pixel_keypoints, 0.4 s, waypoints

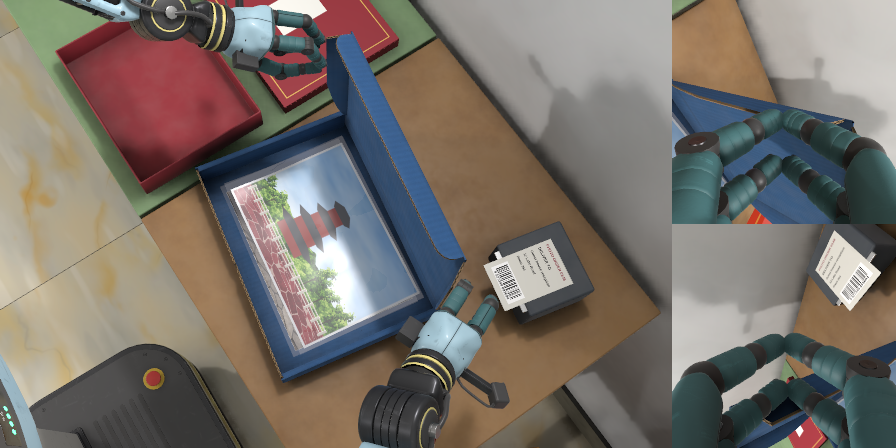R 172 92 969, 48 -52 71, -30 66 69, 0, tips 18 -6 130, 19 7 131, -19 9 130, -19 -4 129. L -29 -236 1071, 85 10 52, 52 -29 -80, 0, tips 19 5 130, 19 -8 130, -19 -8 130, -19 5 129. Base. Camera 1221, 1 -30 -95

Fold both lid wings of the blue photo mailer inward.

R590700500639610498631623498t500502500i500497498m500497499r500502500 L393177512476203510469213510t500498499i500504499m500504499r500499499
